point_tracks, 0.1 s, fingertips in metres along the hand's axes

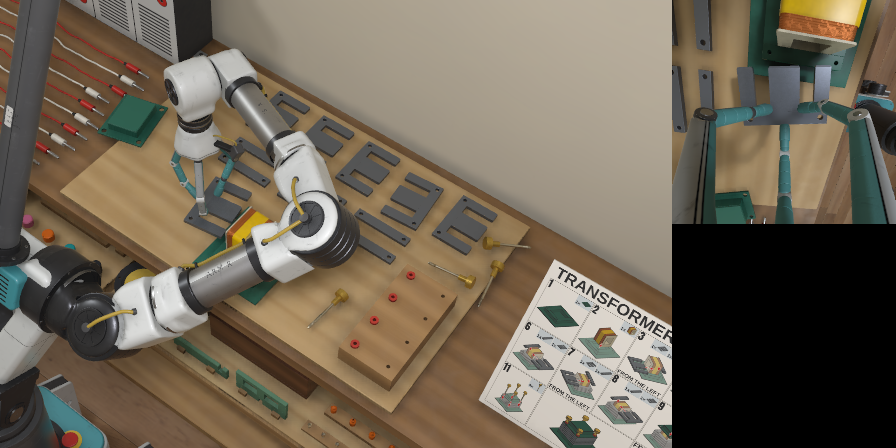R -247 -48 1851, -2 63 78, -84 41 -36, 31, tips 0 -25 197, 24 14 198, -11 8 196. Base. Camera 2343, 6 -59 -80
0: (198.7, 154.1, 1.758)
1: (216.1, 192.2, 1.860)
2: (192.2, 203.1, 1.842)
3 thumb: (0.000, -0.025, 0.197)
4 index: (0.024, 0.014, 0.198)
5 middle: (-0.011, 0.008, 0.196)
base: (0.000, 0.000, 0.000)

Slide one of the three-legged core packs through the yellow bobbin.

0: (201.3, 163.4, 1.750)
1: (227.8, 200.6, 1.854)
2: (184.5, 214.5, 1.829)
3 thumb: (0.000, 0.027, 0.173)
4 index: (-0.037, -0.026, 0.157)
5 middle: (0.039, -0.023, 0.161)
